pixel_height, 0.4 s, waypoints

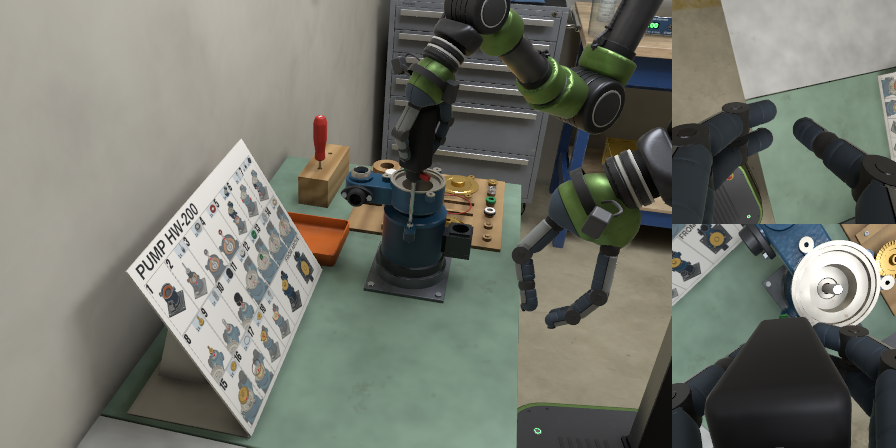R 139 452 986, -11 99 11, 72 0 70, 36, tips 0 -26 145, 12 27 146, -12 27 146. L 235 446 569, -36 91 -23, -83 -20 51, 13, tips 0 15 145, 12 -14 147, -12 -15 147. Base. Camera 740, 1 52 85, 100 -2 0

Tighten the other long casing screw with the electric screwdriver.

R415150282500501499485t500522493i500481494m500481494 L542305293500500500499t500499499i500500500m500500500 B500500500
